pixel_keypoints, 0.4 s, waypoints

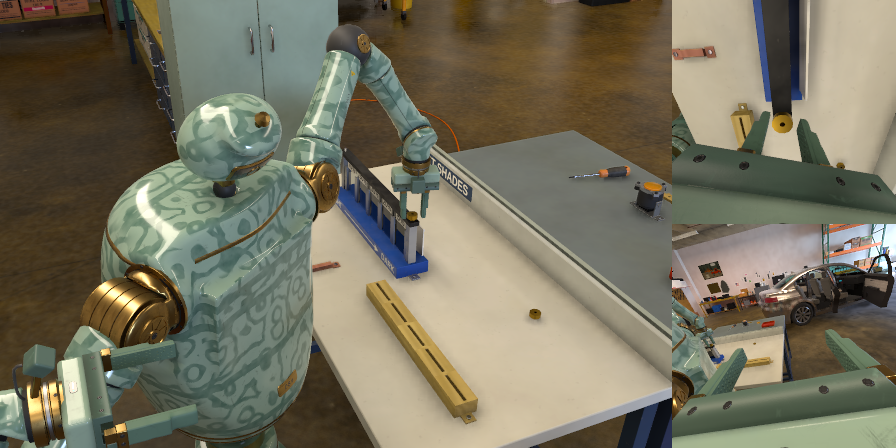R -184 180 775, 92 -15 36, 39 44 -81, 110. L 193 -28 1695, 1 86 51, 100 -5 7, 39. Base. Camera 1025, -2 -86 -51

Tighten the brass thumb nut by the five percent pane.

R228772500 L578417500580474511570489488 B500500500
